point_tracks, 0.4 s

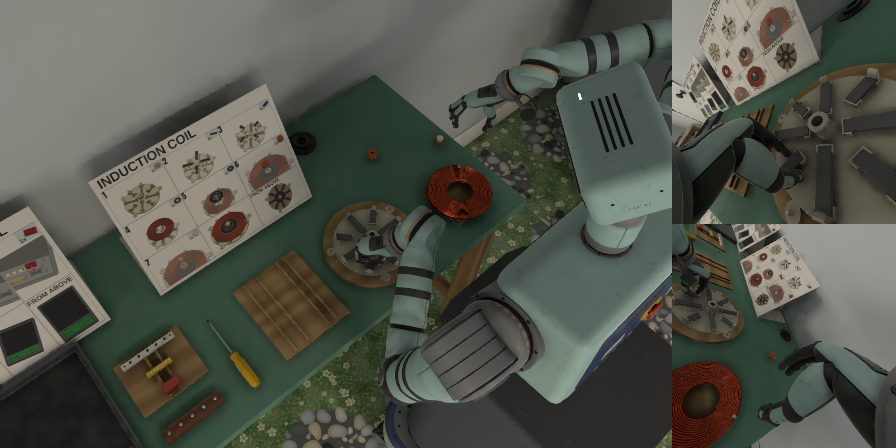R 296 -218 1315, 0 54 84, -96 -22 14, 51, tips 13 8 105, 20 71 105, 5 73 105. L 76 83 1335, 1 53 85, 99 10 -7, 12, tips 13 -22 105, 13 -56 105, 6 -37 58. Base. Camera 1960, 0 -53 -84
0: (481.7, 83.4, 1.214)
1: (486.7, 126.8, 1.310)
2: (454.2, 120.3, 1.320)
3: (0.013, 0.008, 0.105)
4: (0.020, 0.071, 0.105)
5: (0.005, 0.073, 0.105)
10: (371.5, 232.1, 1.233)
11: (376.1, 261.0, 1.334)
12: (362.0, 259.4, 1.336)
13: (0.013, -0.022, 0.105)
14: (0.013, -0.056, 0.105)
15: (0.006, -0.037, 0.058)
base: (0.000, 0.000, 0.000)

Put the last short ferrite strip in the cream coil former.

0: (481.6, 83.4, 1.214)
1: (488.6, 127.2, 1.309)
2: (452.2, 119.9, 1.321)
3: (0.013, 0.003, 0.105)
4: (0.020, 0.075, 0.105)
5: (0.005, 0.075, 0.105)
10: (371.5, 232.2, 1.233)
11: (377.3, 261.1, 1.334)
12: (360.9, 259.4, 1.336)
13: (0.013, -0.020, 0.105)
14: (0.013, -0.061, 0.105)
15: (0.006, -0.037, 0.062)
